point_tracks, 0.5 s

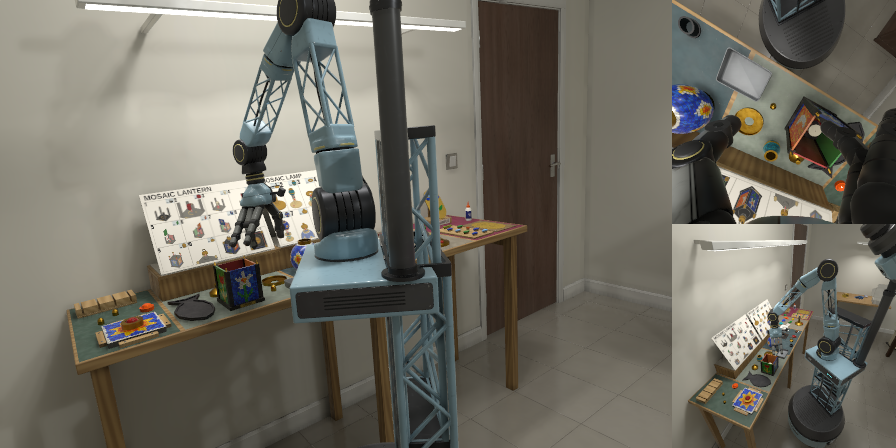R -225 42 1439, 17 98 14, -50 21 -84, 110, tips 0 -71 176, 30 125 157, 0 62 178, -30 122 159. Base. Camera 502, -9 -98 -20
0: (258.5, 199.5, 1.422)
1: (277.7, 231.5, 1.494)
2: (252.4, 240.7, 1.384)
3: (0.000, -0.071, 0.176)
4: (0.030, 0.125, 0.157)
5: (0.000, 0.062, 0.178)
6: (-0.030, 0.122, 0.159)
base: (0.000, 0.000, 0.000)

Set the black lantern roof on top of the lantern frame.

0: (278.7, 199.5, 1.479)
1: (299.6, 231.1, 1.511)
2: (272.0, 237.0, 1.497)
3: (0.000, -0.056, 0.176)
5: (0.000, 0.039, 0.178)
6: (-0.030, 0.124, 0.157)
